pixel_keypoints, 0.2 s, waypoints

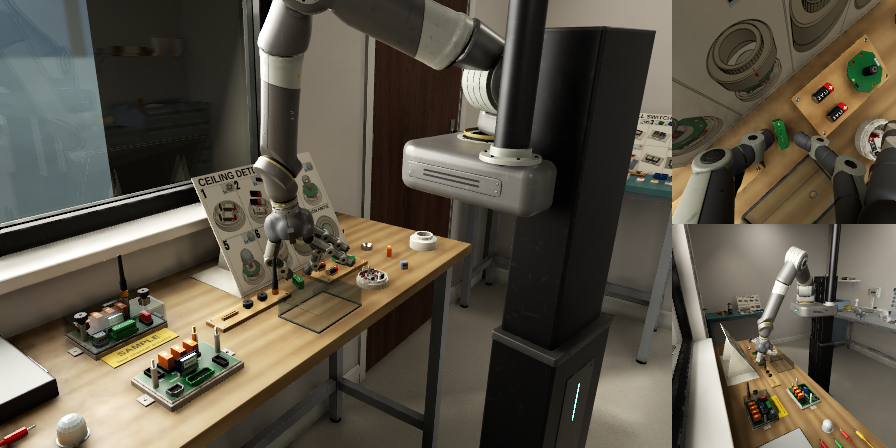R -92 110 1231, 11 83 55, 97 -20 10, 25, tips 0 -25 176, 30 124 157, 0 24 178, -30 125 157. Base. Camera 550, 1 -95 -32

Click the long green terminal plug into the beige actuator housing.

R453513503453576504468571503t500501500i500500500m500500500r500499500 B500500500
